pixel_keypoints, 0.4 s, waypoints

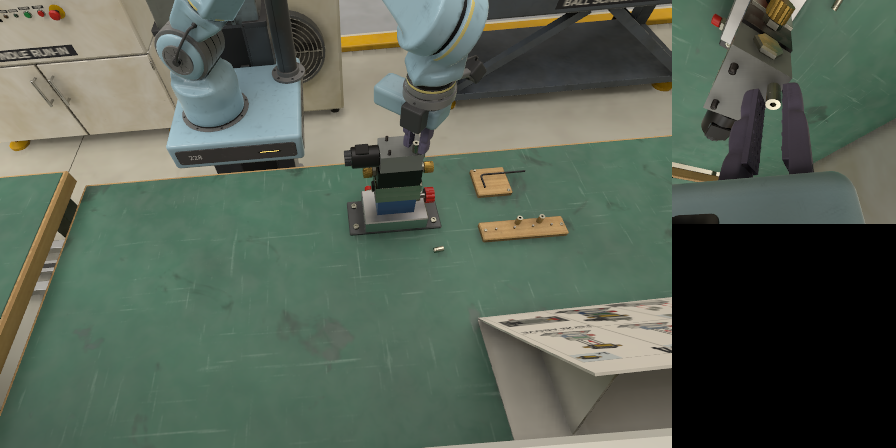R 130 -122 600, 7 56 83, 77 50 -40, 15. Base. Camera 654, -5 -56 -83

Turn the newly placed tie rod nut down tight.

R594272506573378491594370520 B500500500
